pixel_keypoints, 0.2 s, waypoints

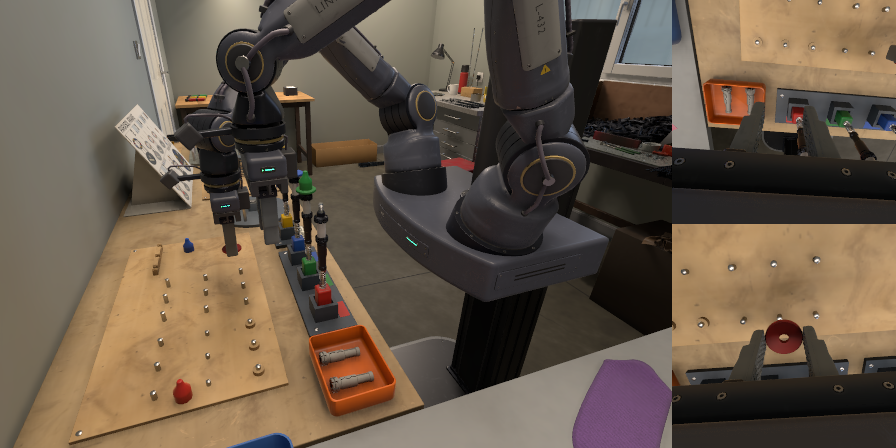R -209 40 722, 0 89 45, -32 -42 85, 37. L -98 6 532, 1 89 45, -32 -42 85, 38. Base. Camera 1230, 0 -89 -45

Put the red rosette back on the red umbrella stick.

R413395403422501411418484410 L368469438379570447382606442 B501500500
